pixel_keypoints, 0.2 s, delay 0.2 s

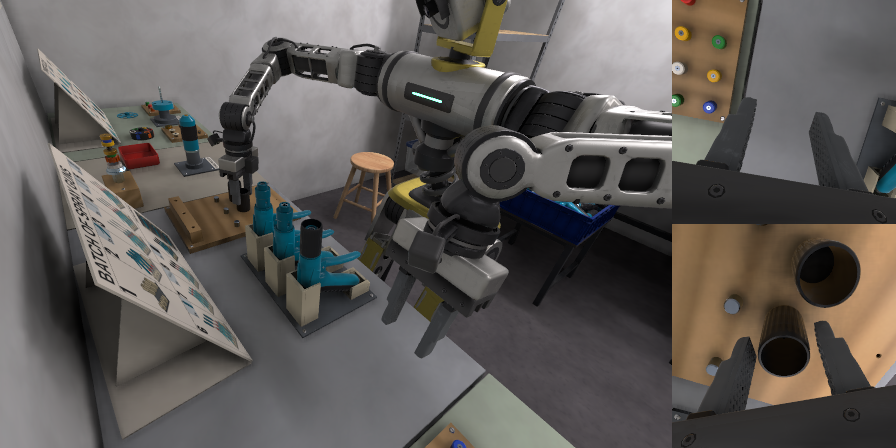R -251 -78 894, -8 83 56, 30 -51 80, 48. L 85 124 392, -29 87 40, -60 -49 63, 44. Base. Camera 497, 8 -83 -56

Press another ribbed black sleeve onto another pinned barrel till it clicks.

R403392500401461511411450489 L614526501 B500500500
